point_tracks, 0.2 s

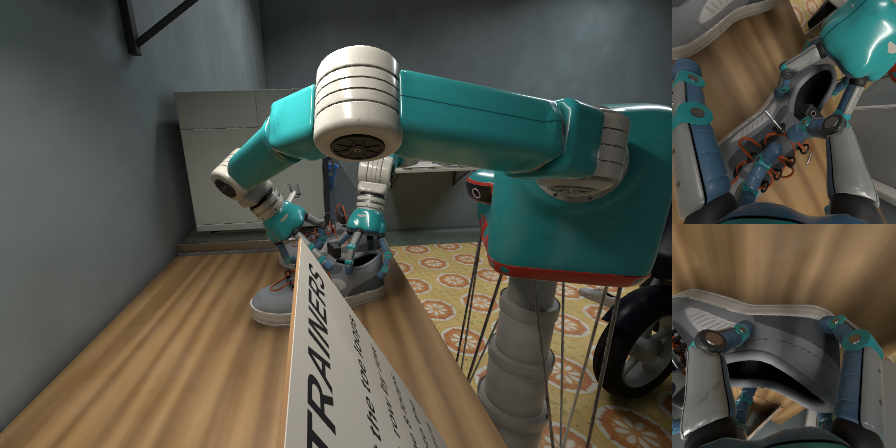R 49 95 689, -18 98 -7, 90 13 -42, 83, tips 0 -50 123, 55 0 123, 0 47 123, -56 0 123. L -41 60 655, 60 68 43, 71 -70 12, 12, tips 0 13 111, 95 0 109, 0 -12 111, -96 0 108. Base. Camera 364, -3 -95 -30
0: (367.7, 212.5, 0.698)
1: (336.0, 263.5, 0.711)
2: (381.4, 272.9, 0.668)
3: (0.000, -0.050, 0.123)
4: (0.055, 0.000, 0.123)
5: (0.000, 0.047, 0.123)
6: (-0.056, 0.000, 0.123)
10: (274.1, 211.2, 0.604)
11: (320.2, 247.0, 0.657)
12: (308.8, 258.3, 0.654)
13: (0.000, 0.013, 0.111)
14: (0.095, 0.000, 0.109)
15: (0.000, -0.012, 0.111)
16: (-0.096, 0.000, 0.108)
base: (0.000, 0.000, 0.000)

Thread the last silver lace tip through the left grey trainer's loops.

0: (367.1, 212.8, 0.699)
1: (338.7, 264.5, 0.708)
2: (377.4, 272.3, 0.671)
3: (0.001, -0.020, 0.117)
4: (0.007, 0.001, 0.111)
5: (0.010, 0.001, 0.107)
6: (-0.020, 0.001, 0.119)
10: (277.0, 204.9, 0.632)
11: (319.0, 245.1, 0.675)
12: (306.6, 255.7, 0.668)
13: (0.000, 0.014, 0.111)
15: (0.000, -0.014, 0.111)
16: (-0.096, 0.000, 0.109)
